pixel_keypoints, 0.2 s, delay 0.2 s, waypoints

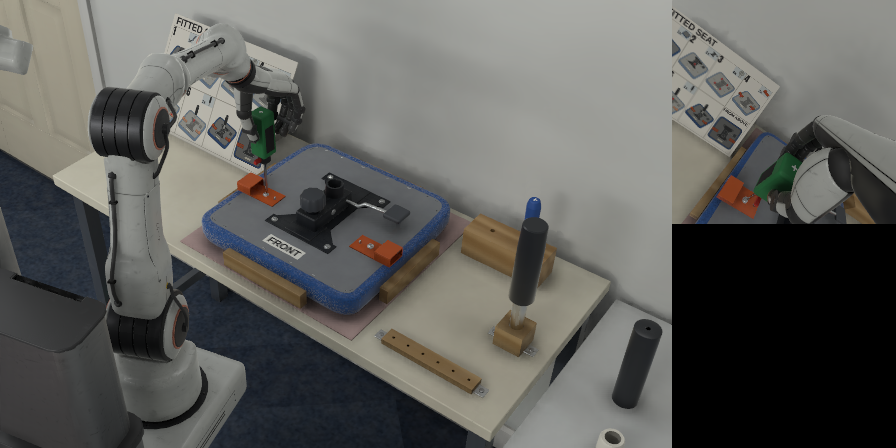R -158 -207 1893, -1 76 65, 61 -51 60, 36, tips 21 38 176, 30 95 178, 6 95 177, -18 89 173, -40 93 155. Base. Camera 1298, 0 -77 -64

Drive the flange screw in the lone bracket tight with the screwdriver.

R425288501420365503433353499t504531491i498479494m500488496r500501500l500501500 B501500500
